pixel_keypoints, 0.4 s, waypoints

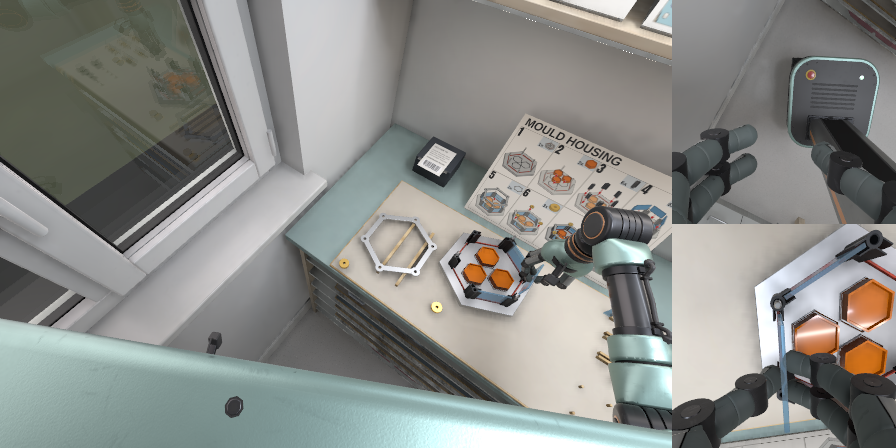R 462 122 741, -2 49 87, -73 -61 32, 0, tips 0 -8 145, 12 7 146, -12 7 146. L -225 330 641, 0 52 86, 99 13 -8, 38, tips 0 28 146, 12 -27 147, -12 -27 147. Base. Camera 826, 0 -52 -86

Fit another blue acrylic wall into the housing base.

R730549508700584507692575507t500513494i500489495m500489495 L366735500t500500500i500500500m500500500 B500500500
